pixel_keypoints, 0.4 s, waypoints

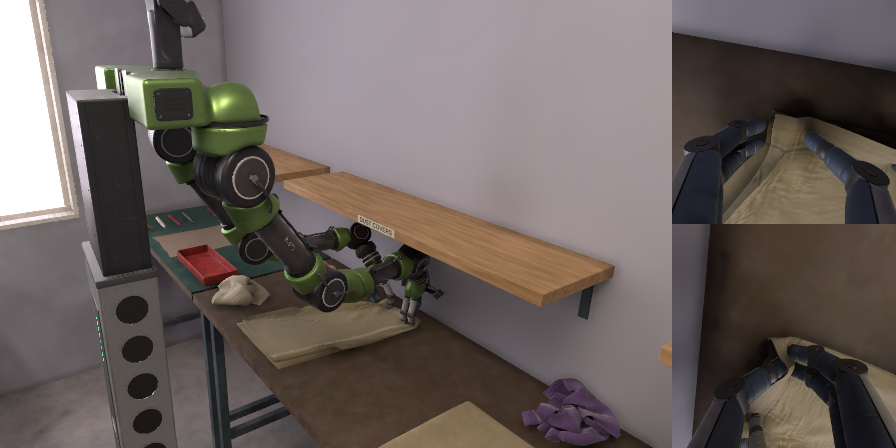R 230 290 1605, -9 93 35, -52 25 -82, 0, tips 0 0 143, 12 12 144, -12 11 146. L 150 254 1720, 18 89 42, 60 24 -76, 43, tips 0 31 146, 12 -28 147, -12 -29 147. Base. Camera 1607, 0 -94 -33

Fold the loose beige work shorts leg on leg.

R579587500576637502571643498t500518489i500490496m500481491 L539568500549618504539610497t500493500i500508500m500509500 B500500500
